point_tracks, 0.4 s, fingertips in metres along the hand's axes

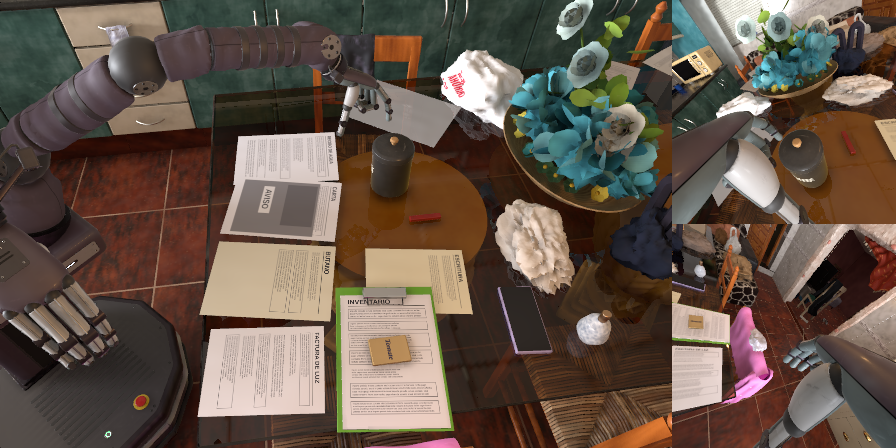R -338 115 623, 0 64 77, 79 46 -39, 114, tips 15 -24 137, 21 109 141, 4 109 141, -13 110 136, -28 111 118. L 70 -245 1181, 12 79 61, -90 34 -27, 82, tips 15 25 137, 15 -109 141, 7 -35 80, -9 -32 70, -22 -31 63. Camera 968, 0 -64 -77
0: (28.1, 257.7, 0.531)
1: (44.8, 285.3, 0.649)
2: (105.3, 341.0, 0.597)
3 thumb: (0.015, -0.024, 0.137)
4 index: (0.021, 0.109, 0.141)
5 middle: (0.004, 0.109, 0.141)
6 ring: (-0.013, 0.110, 0.136)
7 little: (-0.028, 0.111, 0.118)
10: (359.4, 75.4, 1.108)
11: (345.1, 129.0, 1.167)
12: (381.8, 117.1, 1.194)
13 thumb: (0.015, 0.025, 0.137)
14 index: (0.015, -0.109, 0.141)
15 middle: (0.007, -0.035, 0.080)
16 ring: (-0.009, -0.032, 0.070)
17 little: (-0.022, -0.031, 0.063)

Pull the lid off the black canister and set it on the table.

0: (27.7, 257.7, 0.531)
1: (44.5, 285.2, 0.649)
2: (105.0, 341.0, 0.597)
10: (378.7, 85.9, 1.126)
11: (367.3, 139.8, 1.179)
12: (399.7, 124.6, 1.216)
13 thumb: (0.015, 0.024, 0.137)
14 index: (0.016, -0.109, 0.141)
17 little: (-0.022, -0.032, 0.063)
